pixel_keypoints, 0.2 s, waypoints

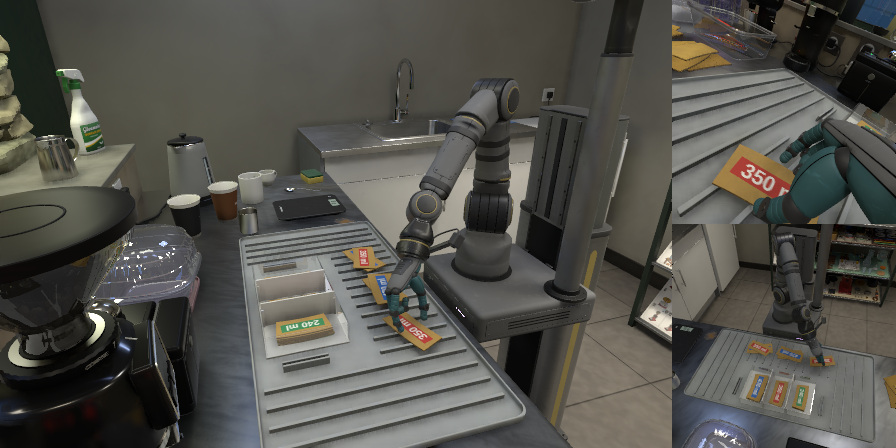R 140 178 768, 26 96 6, -83 26 -49, 29, tips 13 11 104, 13 67 105, 5 37 62. Base. Camera 509, -3 -92 -40

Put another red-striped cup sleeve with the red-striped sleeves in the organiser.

R558557505584640506562657503t500500500i500500500m500500500 B500500500
